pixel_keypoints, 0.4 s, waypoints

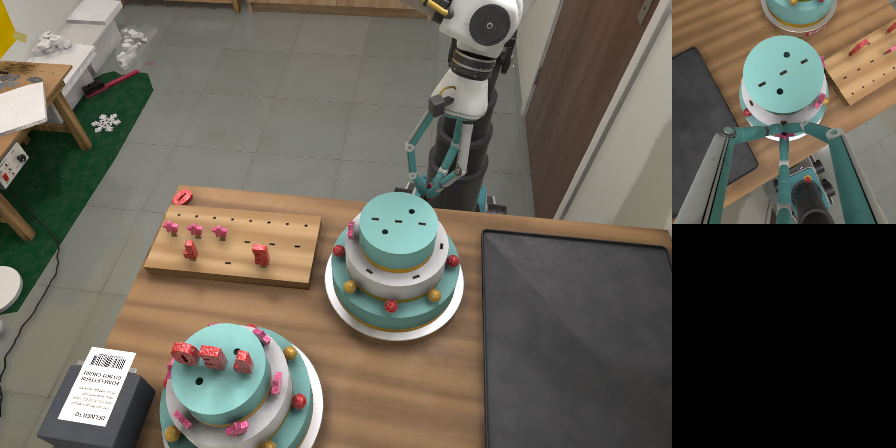R 155 -57 840, -18 79 58, -37 -60 71, 3, tips 0 -7 198, 5 2 199, -9 6 199. Base. Camera 1638, -4 -61 -79

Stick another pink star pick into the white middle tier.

R612354503593456505588447500t500504499i490499497m513493495 B500500500
